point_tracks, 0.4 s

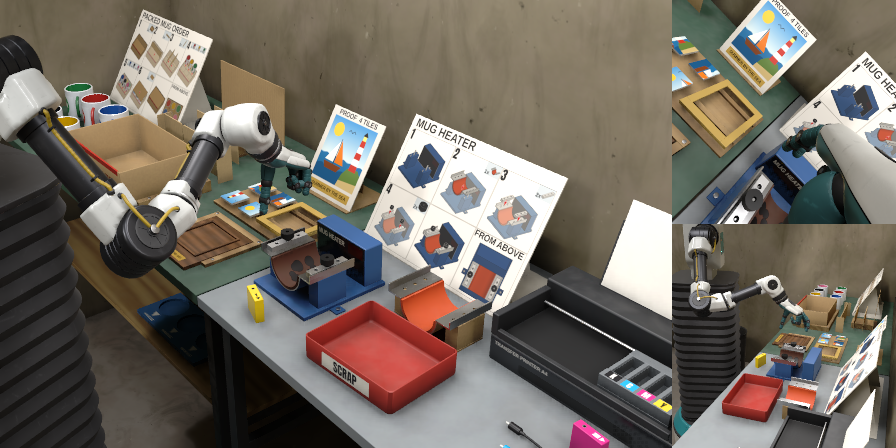R -105 -51 1699, 0 88 48, 62 -38 69, 96, tips 15 -11 123, 23 103 125, 6 105 125, -10 40 66, -21 39 60. Base. Camera 952, 0 -88 -48
0: (280.3, 142.1, 1.642)
1: (262.6, 208.0, 1.660)
2: (301.2, 187.3, 1.739)
3: (0.015, -0.011, 0.123)
4: (0.023, 0.103, 0.125)
5: (0.006, 0.105, 0.125)
6: (-0.010, 0.040, 0.066)
7: (-0.021, 0.039, 0.060)
base: (0.000, 0.000, 0.000)

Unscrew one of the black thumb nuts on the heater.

0: (281.7, 152.2, 1.653)
1: (265.9, 211.9, 1.692)
2: (300.5, 202.1, 1.730)
3: (0.015, 0.010, 0.124)
4: (0.023, 0.079, 0.125)
5: (0.006, 0.084, 0.125)
